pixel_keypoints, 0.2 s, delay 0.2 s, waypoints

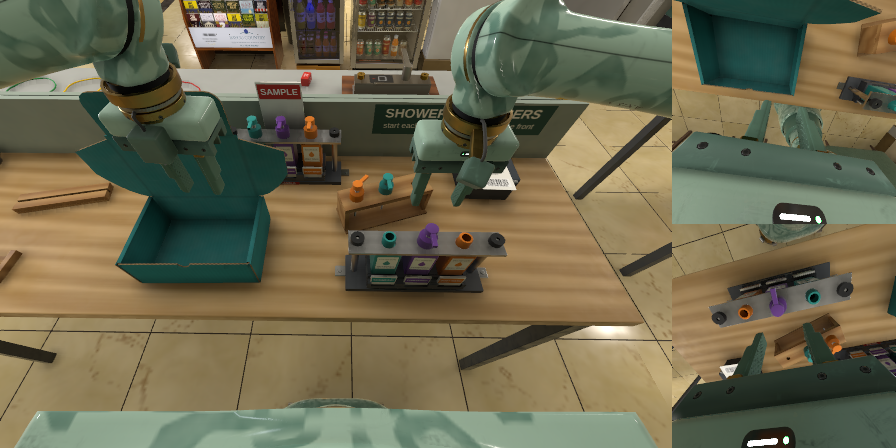R 154 -42 428, 0 56 83, -100 -1 0, 52. L -192 -58 397, 0 57 82, 100 7 -5, 36. Base. Head 0 55. Camera 1352, 0 -57 -82

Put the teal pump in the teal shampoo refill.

R613350585600427597575462534 L321322500384439500346436500 B500499500
